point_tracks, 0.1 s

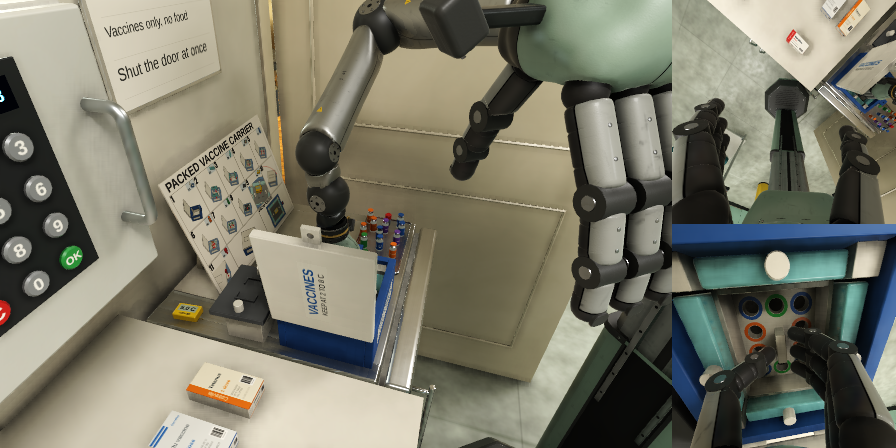R 12 142 833, 11 84 54, 95 7 -30, 16, tips 0 -19 144, 23 13 147, 0 15 147, -23 14 146. L 126 -9 260, 0 82 57, -31 -54 78, 126, tips 0 76 145, 23 -74 147, 0 -74 147, -23 -74 147. Base. Camera 665, 1 -82 -57
0: (334.2, 244.7, 0.768)
1: (332.5, 290.0, 0.838)
2: (348.7, 292.0, 0.828)
3: (0.000, -0.019, 0.144)
4: (0.023, 0.013, 0.147)
5: (0.000, 0.015, 0.147)
6: (-0.023, 0.014, 0.146)
10: (597.6, -1.4, 0.192)
11: (465.1, 161.9, 0.317)
12: (627.3, 282.3, 0.203)
13: (0.000, 0.076, 0.145)
14: (0.023, -0.074, 0.147)
15: (0.000, -0.074, 0.147)
16: (-0.023, -0.074, 0.147)
base: (0.000, 0.000, 0.000)

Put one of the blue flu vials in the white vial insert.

0: (334.0, 228.6, 0.748)
1: (332.0, 276.3, 0.818)
2: (349.3, 278.3, 0.807)
3: (0.000, -0.018, 0.144)
4: (0.023, 0.016, 0.147)
5: (0.000, 0.016, 0.147)
6: (-0.023, 0.015, 0.146)
10: (598.7, -1.8, 0.192)
11: (465.5, 161.5, 0.317)
12: (627.9, 281.9, 0.203)
